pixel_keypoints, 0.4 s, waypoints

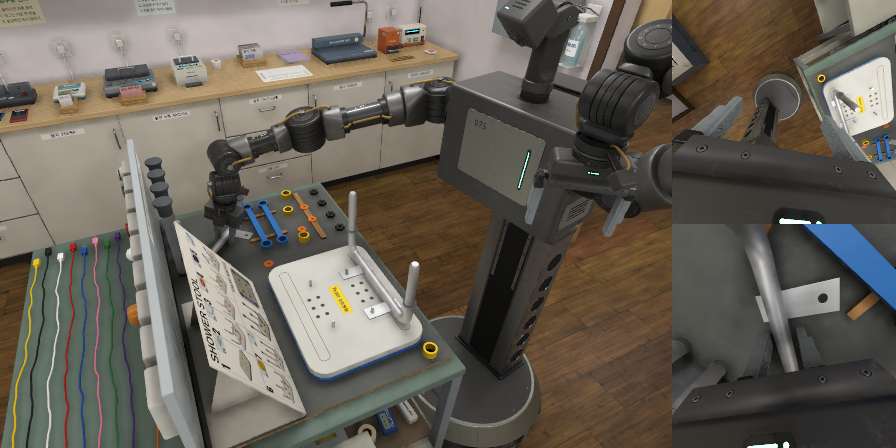R -344 40 1345, -16 75 64, 94 31 -12, 35. L 388 -4 722, 1 79 61, -96 -17 24, 110. Base. Camera 876, -1 -79 -61

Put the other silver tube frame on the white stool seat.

R389473500386516498392519501 L755400500 B500500500
